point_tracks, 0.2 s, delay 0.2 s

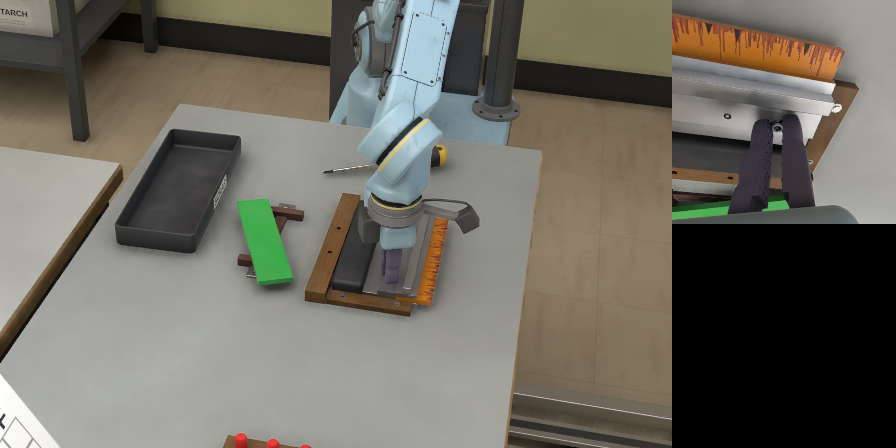R 71 61 1438, -3 82 57, 20 56 -80, 9. Camera 903, 3 -82 -57
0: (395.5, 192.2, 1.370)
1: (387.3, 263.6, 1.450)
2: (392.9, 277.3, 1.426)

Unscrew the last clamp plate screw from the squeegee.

0: (397.4, 191.2, 1.372)
1: (382.0, 266.3, 1.445)
2: (402.4, 272.4, 1.435)
